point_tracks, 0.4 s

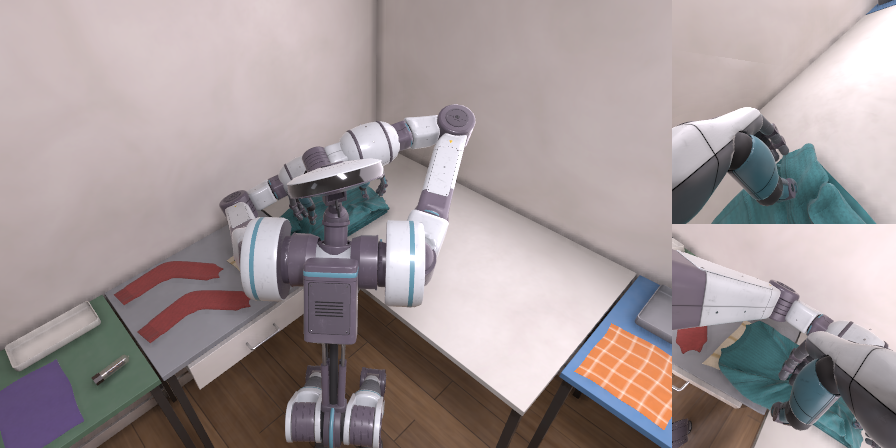R -102 -24 1585, 20 82 53, -65 -30 70, 40, tips 22 27 153, 30 88 155, 6 88 154. L 157 -127 1933, 8 73 68, -90 34 -26, 42, tips 21 -27 153, 30 -90 155, 6 -89 155. Base. Camera 1292, -5 -75 -66
0: (297.2, 186.0, 1.521)
1: (310.8, 218.6, 1.564)
2: (300.3, 213.6, 1.606)
3: (0.022, 0.027, 0.153)
4: (0.030, 0.088, 0.155)
5: (0.006, 0.088, 0.154)
10: (371.4, 169.9, 1.852)
11: (365.8, 195.3, 1.925)
12: (378.8, 190.5, 1.941)
13: (0.021, -0.027, 0.153)
14: (0.030, -0.090, 0.155)
15: (0.006, -0.089, 0.155)
base: (0.000, 0.000, 0.000)

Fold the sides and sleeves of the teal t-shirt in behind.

0: (297.2, 186.0, 1.521)
1: (310.9, 218.6, 1.564)
2: (300.3, 213.6, 1.606)
4: (0.030, 0.089, 0.155)
10: (373.7, 173.6, 1.855)
11: (368.2, 198.2, 1.931)
12: (380.9, 194.8, 1.940)
13: (0.021, -0.030, 0.153)
14: (0.030, -0.086, 0.154)
15: (0.006, -0.086, 0.154)
